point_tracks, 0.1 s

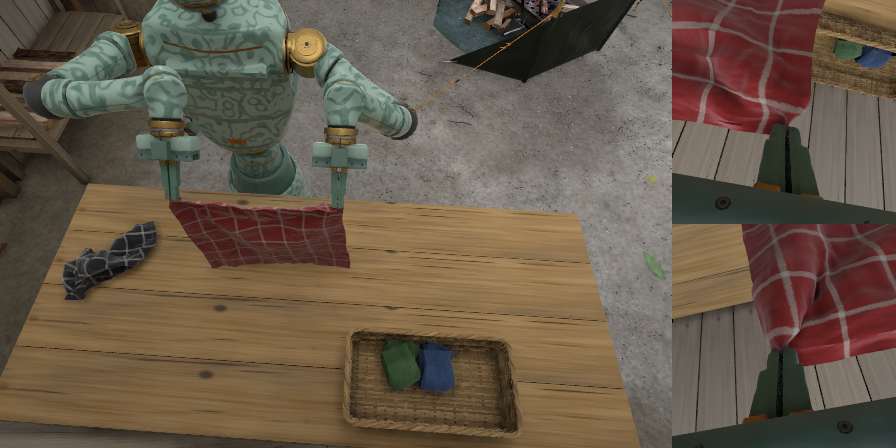R -350 -65 816, -5 96 29, 100 6 -1, 2. L 4 -47 807, -5 97 25, 100 6 -3, 2. Base. Camera 1900, 1 -48 -88
0: (166.9, 135.1, 0.781)
1: (166.0, 192.2, 0.816)
2: (176.3, 192.7, 0.816)
10: (339.7, 142.9, 0.778)
11: (341.9, 201.0, 0.807)
12: (331.7, 200.5, 0.808)
base: (0.000, 0.000, 0.000)

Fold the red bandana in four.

0: (169.8, 137.3, 0.795)
1: (170.0, 192.9, 0.834)
2: (179.1, 193.4, 0.834)
10: (339.8, 145.0, 0.793)
11: (341.5, 201.6, 0.826)
12: (332.3, 201.1, 0.826)
